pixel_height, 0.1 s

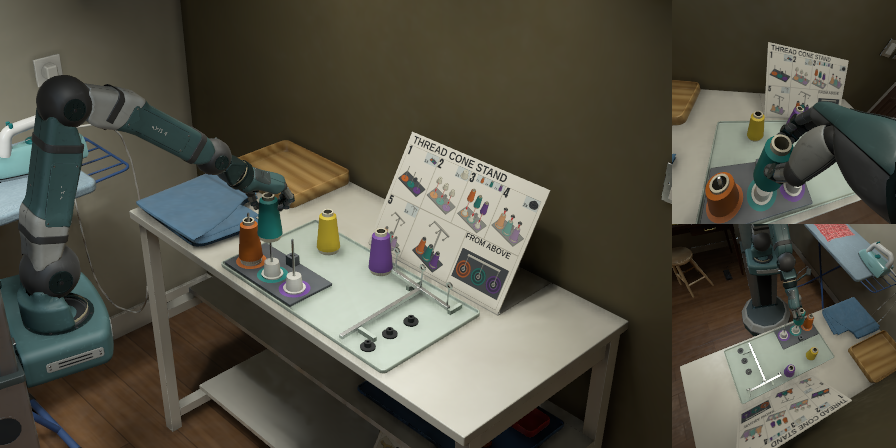R -167 1068 1920, -5 90 43, 99 -1 13, 37, tips 15 19 124, 23 71 125, 5 71 125. Base. Camera 1274, -1 50 86, 100 1 0

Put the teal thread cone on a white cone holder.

R269219165500500500485t502526493i499486497m500487496
